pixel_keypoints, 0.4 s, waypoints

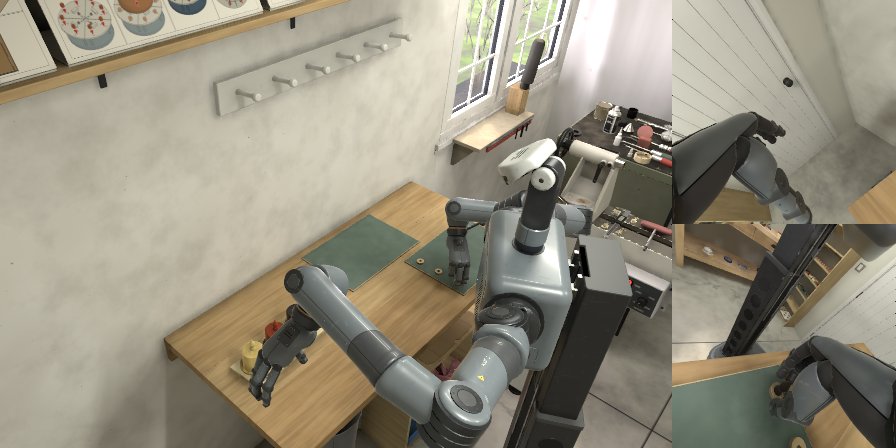R 400 171 1874, -2 80 60, -3 60 -80, 30, tips 17 23 123, 26 69 125, 6 69 125, -13 40 67. L -113 302 1160, -2 80 61, 74 -40 54, 96, tips 17 13 122, 29 -106 123, 6 -107 125, -18 -107 121. Camera 2169, 2 -80 -60

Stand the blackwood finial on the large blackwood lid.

R626535501620571499622584503t500502500i500499500m500500501r500501500 L441662500
